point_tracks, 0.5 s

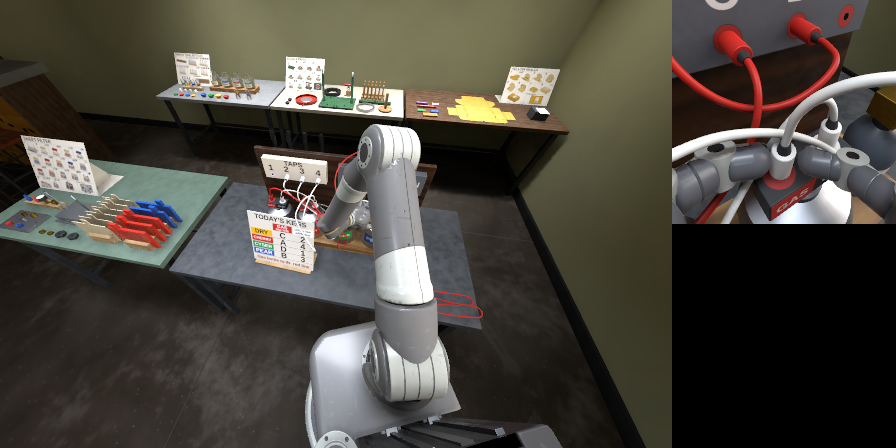R 170 -63 989, 67 -23 70, 69 55 -47, 19, tips 0 -22 157, 30 118 163, 0 20 160, -30 120 161. Base. Camera 1729, 0 -64 -77
0: (357.1, 214.4, 0.905)
1: (370.2, 206.5, 0.998)
2: (376.9, 211.1, 0.980)
3: (0.000, -0.022, 0.157)
4: (0.030, 0.118, 0.163)
5: (0.000, 0.020, 0.160)
6: (-0.030, 0.120, 0.161)
base: (0.000, 0.000, 0.000)

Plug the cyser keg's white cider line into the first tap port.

0: (358.5, 212.0, 0.900)
1: (369.9, 206.7, 1.001)
2: (377.4, 211.5, 0.981)
3: (0.000, -0.025, 0.158)
4: (0.030, 0.125, 0.157)
5: (0.000, 0.021, 0.160)
6: (-0.030, 0.124, 0.157)
